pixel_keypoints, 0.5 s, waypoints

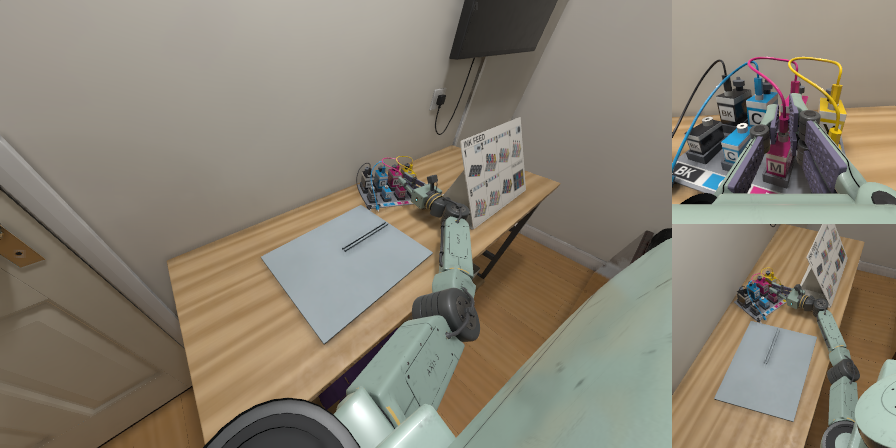R 263 -169 863, -43 -60 68, 90 -30 30, 11. Base. Head -32 41. Camera 527, 0 -75 -66

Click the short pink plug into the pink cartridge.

R587460508564437509568435505 B500500500
